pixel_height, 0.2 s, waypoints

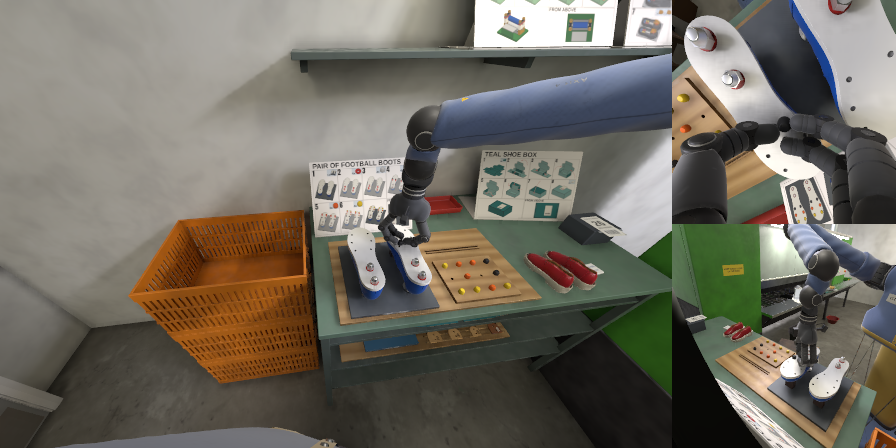R 206 501 518, 0 100 0, -87 0 49, 5, tips 0 -17 159, 15 16 160, -15 7 158. Base. Camera 639, 0 64 77, 100 0 0

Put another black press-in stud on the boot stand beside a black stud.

R400242134500500500495t500504498i500495497m500500500
